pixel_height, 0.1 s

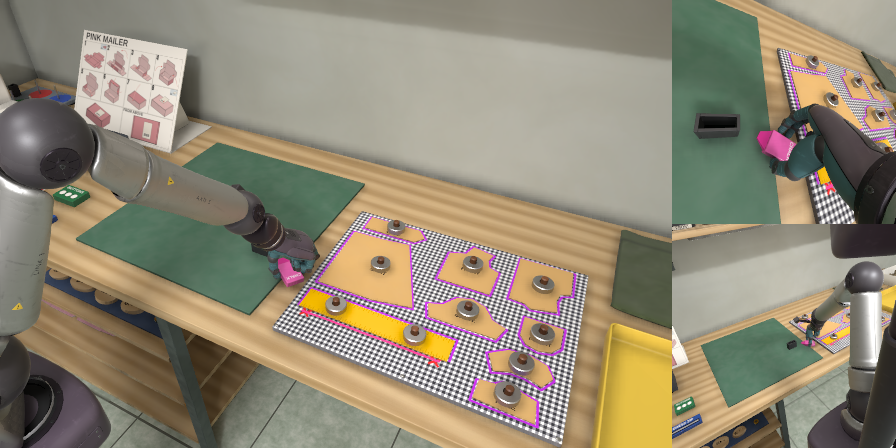R -106 723 774, -14 99 7, 86 9 50, 42, tips 15 18 124, 24 76 126, 7 75 125, -10 40 66, -21 39 60. Base. Camera 746, -1 61 79, 100 1 0

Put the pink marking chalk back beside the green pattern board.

R289269020500500500479t500506499i500493500m500494500r500500499l500500500
